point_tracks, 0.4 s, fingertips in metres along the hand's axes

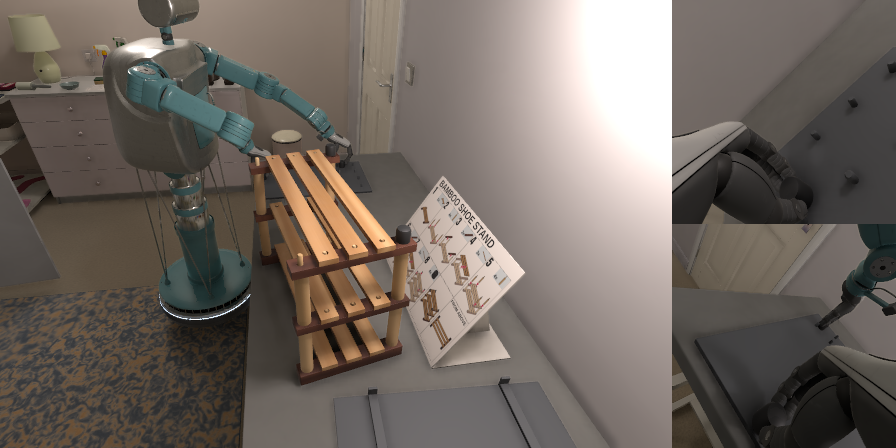R -305 -213 1640, 0 84 55, 90 -24 36, 19, tips 16 25 124, 21 62 125, 4 58 125. L 26 -280 1745, 0 83 55, -99 9 -14, 20, tips 15 -28 125, 21 -64 126, 4 -62 125. Base. Camera 767, 0 -83 -55
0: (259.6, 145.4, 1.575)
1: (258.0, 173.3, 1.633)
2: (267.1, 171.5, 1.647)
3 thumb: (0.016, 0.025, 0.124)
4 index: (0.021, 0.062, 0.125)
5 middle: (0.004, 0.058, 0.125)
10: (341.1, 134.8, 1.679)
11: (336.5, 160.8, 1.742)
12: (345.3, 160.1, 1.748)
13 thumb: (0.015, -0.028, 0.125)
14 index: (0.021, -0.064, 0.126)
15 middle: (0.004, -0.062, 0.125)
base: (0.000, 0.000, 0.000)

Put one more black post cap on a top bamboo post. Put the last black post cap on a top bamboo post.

0: (258.9, 132.8, 1.543)
1: (259.1, 161.4, 1.604)
2: (264.9, 160.3, 1.613)
3 thumb: (0.016, 0.037, 0.122)
4 index: (0.021, 0.055, 0.123)
5 middle: (0.004, 0.053, 0.123)
10: (341.2, 125.4, 1.655)
11: (338.1, 152.0, 1.720)
12: (343.8, 151.6, 1.723)
13 thumb: (0.015, -0.042, 0.121)
14 index: (0.021, -0.054, 0.123)
15 middle: (0.004, -0.059, 0.123)
